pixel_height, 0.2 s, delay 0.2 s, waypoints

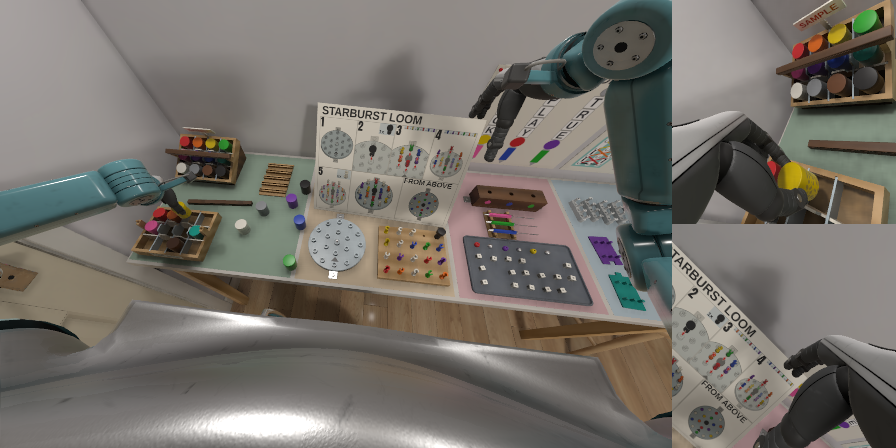R 271 273 351, 0 100 0, 11 0 99, 96, tips 15 -12 123, 21 106 124, 4 106 125. L -435 509 348, 0 100 0, 72 0 -69, 17, tips 15 -25 124, 16 -69 125, 7 -44 65. Base. Camera 604, 0 87 50, 100 0 0

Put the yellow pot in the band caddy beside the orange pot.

R482131331t500500500 L180208081501501499485t501495499i500505499m500500500 B500501500
